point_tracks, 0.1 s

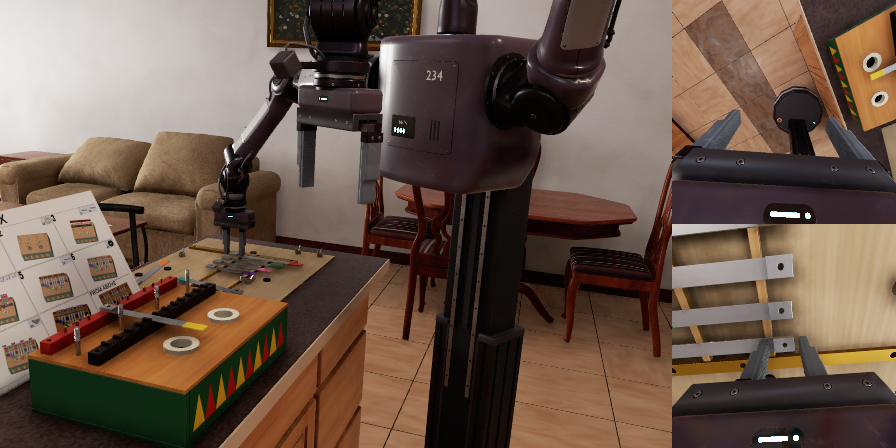R -298 77 1801, -5 97 23, -95 -12 30, 38. L -2 -49 776, -5 97 24, -63 -21 75, 110. Base. Camera 548, 5 -97 -24
0: (233.5, 209.3, 1.773)
1: (242.1, 250.7, 1.792)
2: (224.3, 248.1, 1.809)
10: (338.4, 86.7, 0.748)
11: (303.2, 176.0, 0.825)
12: (368.0, 193.3, 0.728)
base: (0.000, 0.000, 0.000)

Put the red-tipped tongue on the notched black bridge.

0: (233.4, 209.5, 1.773)
1: (236.1, 250.1, 1.798)
2: (230.0, 249.2, 1.804)
10: (338.2, 87.0, 0.747)
11: (303.0, 176.3, 0.825)
12: (367.8, 193.7, 0.727)
